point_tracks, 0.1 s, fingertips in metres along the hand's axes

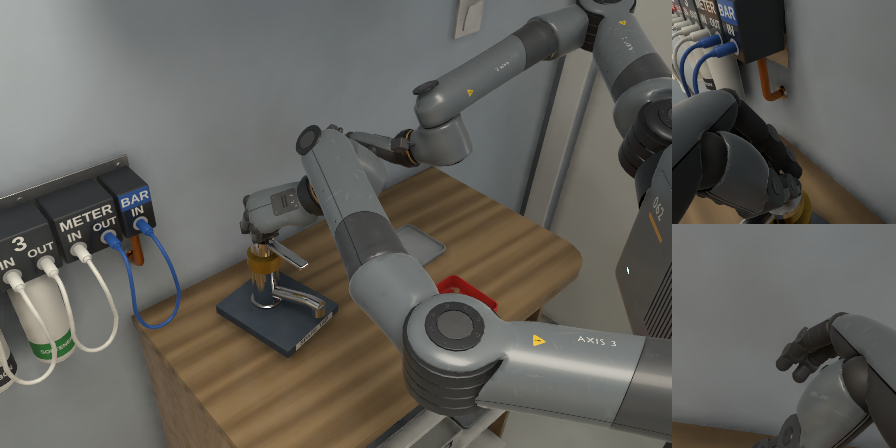R 1 -82 1102, -62 68 39, -48 -72 51, 67, tips 17 5 123, 27 88 125, 6 88 125, -16 88 121. L -119 -1 993, -23 37 90, 94 -14 30, 0, tips 17 -40 123, 24 -52 124, 6 -48 121, -13 -41 61. Base. Camera 796, 2 -79 -61
0: (378.1, 129.1, 1.056)
1: (346.9, 194.4, 1.080)
2: (324.3, 162.0, 1.124)
3 thumb: (0.017, 0.005, 0.123)
4 index: (0.027, 0.088, 0.125)
5 middle: (0.006, 0.088, 0.125)
6 ring: (-0.016, 0.088, 0.121)
10: (272.0, 192.5, 0.884)
11: (268.1, 221.7, 0.996)
12: (256.2, 223.5, 0.990)
13 thumb: (0.017, -0.040, 0.123)
14 index: (0.024, -0.052, 0.124)
15 middle: (0.006, -0.048, 0.121)
16 ring: (-0.013, -0.041, 0.061)
base: (0.000, 0.000, 0.000)

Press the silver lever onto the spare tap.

0: (377.0, 129.3, 1.057)
1: (345.8, 194.5, 1.082)
2: (323.4, 162.3, 1.125)
3 thumb: (0.017, 0.004, 0.123)
4 index: (0.028, 0.087, 0.125)
10: (271.7, 199.7, 0.894)
11: (268.6, 228.5, 1.005)
12: (256.8, 230.3, 1.000)
13 thumb: (0.018, -0.044, 0.122)
14 index: (0.024, -0.049, 0.124)
15 middle: (0.006, -0.050, 0.123)
16 ring: (-0.013, -0.041, 0.060)
